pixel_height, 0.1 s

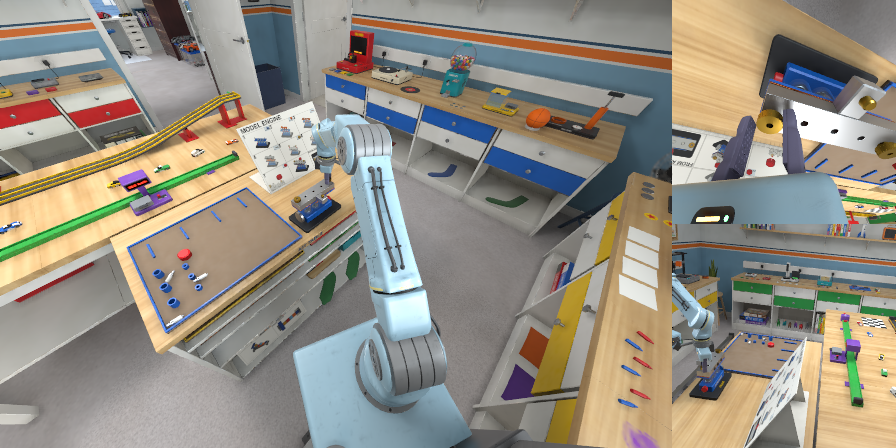R -35 557 727, 0 100 1, -18 1 -98, 33. Base. Camera 696, 0 75 66, 100 0 0

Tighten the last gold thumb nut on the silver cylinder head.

R328179139500446500500 B500500500
